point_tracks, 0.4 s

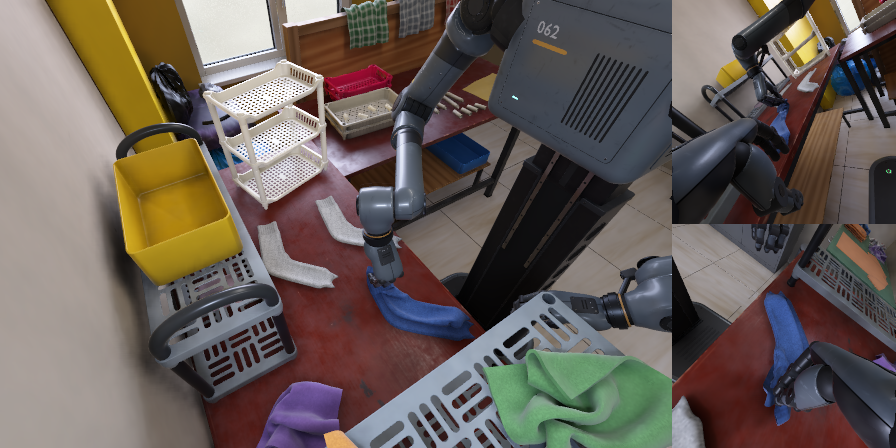R 112 117 813, -12 36 93, 39 87 -29, 0, tips 16 43 124, 24 50 125, 6 52 126, -13 47 121. L 429 206 715, -21 60 77, 94 34 -1, 52, tips 17 -12 124, 27 -81 124, 6 -81 124, -16 -82 121. Base. Camera 743, -3 -66 -75
0: (394.3, 257.6, 0.702)
1: (378.6, 266.6, 0.816)
2: (382.1, 274.0, 0.811)
3: (0.016, 0.043, 0.124)
4: (0.024, 0.050, 0.125)
5: (0.006, 0.052, 0.126)
6: (-0.013, 0.047, 0.121)
10: (574.9, 294.0, 0.622)
11: (547.6, 323.4, 0.715)
12: (516.4, 312.0, 0.715)
13: (0.017, -0.012, 0.124)
14: (0.027, -0.081, 0.124)
15: (0.006, -0.081, 0.124)
16: (-0.016, -0.082, 0.121)
base: (0.000, 0.000, 0.000)

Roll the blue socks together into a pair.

0: (404.5, 277.8, 0.681)
1: (382.2, 273.5, 0.798)
2: (385.3, 281.2, 0.796)
3: (0.019, 0.062, 0.117)
4: (0.023, 0.041, 0.121)
5: (0.006, 0.044, 0.123)
6: (-0.013, 0.048, 0.121)
10: (574.9, 294.2, 0.622)
11: (547.7, 323.6, 0.715)
12: (516.4, 312.1, 0.715)
14: (0.026, -0.081, 0.124)
16: (-0.016, -0.081, 0.121)
